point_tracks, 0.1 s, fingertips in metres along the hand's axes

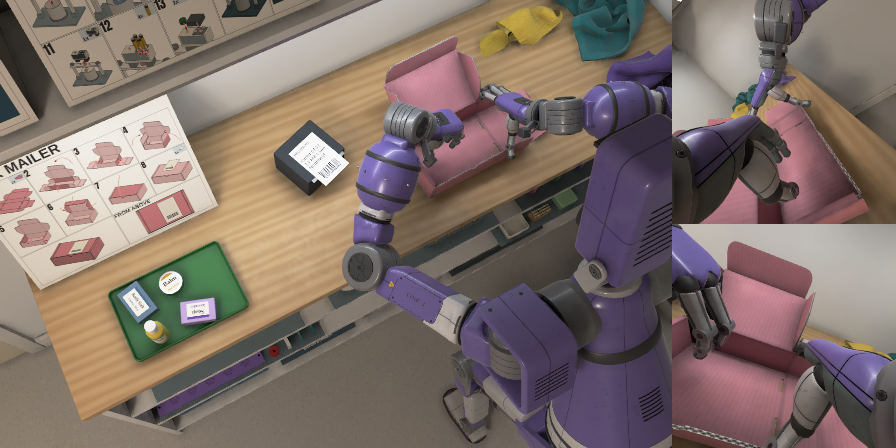R 362 -221 1504, -24 43 87, -37 -87 33, 96, tips 16 -37 106, 22 129 107, 4 131 108, -12 132 104. L 234 -171 1444, 2 35 94, -83 52 -18, 37, tips 15 -21 124, 24 -73 125, 6 -73 126, -10 -40 66. Base. Camera 1367, 1 -36 -93
0: (516.0, 96.8, 1.399)
1: (502.5, 148.7, 1.485)
2: (479.9, 107.7, 1.523)
3 thumb: (0.016, -0.037, 0.106)
4 index: (0.022, 0.129, 0.107)
5 middle: (0.004, 0.131, 0.108)
6 ring: (-0.012, 0.132, 0.104)
10: (447.8, 119.3, 1.332)
11: (429.6, 152.6, 1.439)
12: (450.2, 139.7, 1.449)
13 thumb: (0.015, -0.021, 0.124)
14 index: (0.024, -0.073, 0.125)
15 middle: (0.006, -0.073, 0.126)
16 ring: (-0.010, -0.040, 0.066)
base: (0.000, 0.000, 0.000)

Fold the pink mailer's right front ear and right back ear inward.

0: (515.2, 98.8, 1.404)
1: (501.4, 149.9, 1.491)
2: (479.0, 108.6, 1.527)
3 thumb: (0.013, -0.033, 0.108)
4 index: (0.023, 0.129, 0.108)
6 ring: (-0.013, 0.131, 0.104)
10: (454.2, 122.7, 1.373)
11: (434.9, 155.7, 1.479)
12: (454.4, 143.0, 1.491)
13 thumb: (0.015, -0.020, 0.124)
